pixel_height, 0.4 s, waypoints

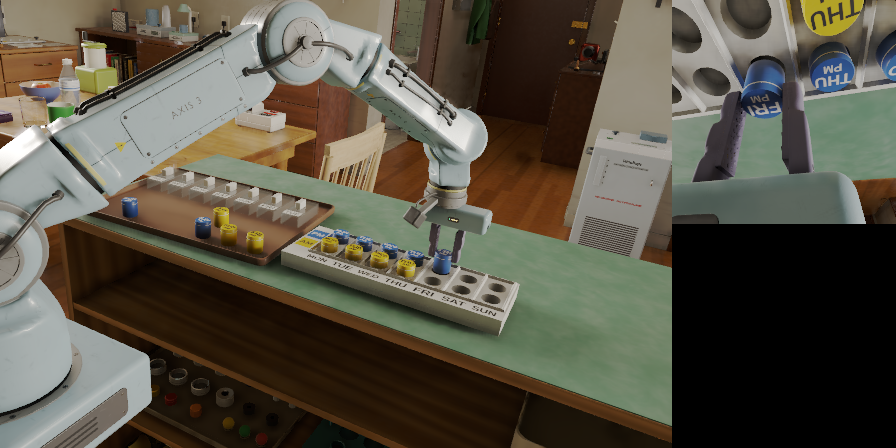R 207 402 863, 0 100 0, -89 0 46, 29. Base. Camera 469, 3 39 92, 100 -8 0

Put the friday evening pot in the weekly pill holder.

R434257050500500500496
